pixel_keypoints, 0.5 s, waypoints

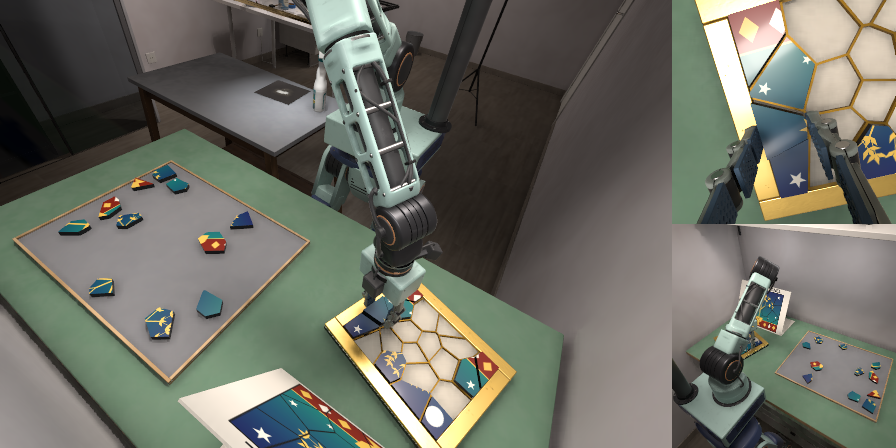R 92 176 653, -1 64 76, 62 60 -50, 48. Base. Camera 628, 11 -70 -71

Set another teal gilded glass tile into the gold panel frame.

R550585510532612506552644511 B500500500
